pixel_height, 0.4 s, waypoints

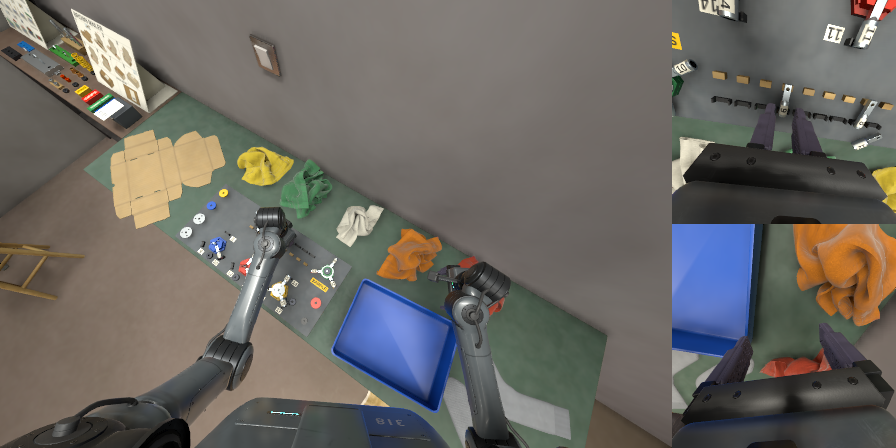R 339 725 62, 0 100 0, 7 0 100, 94. L -185 800 244, 0 100 0, -83 0 55, 26. Base. Camera 869, 0 93 36, 100 0 0

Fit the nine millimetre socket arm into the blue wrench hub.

L287242038 B500500500
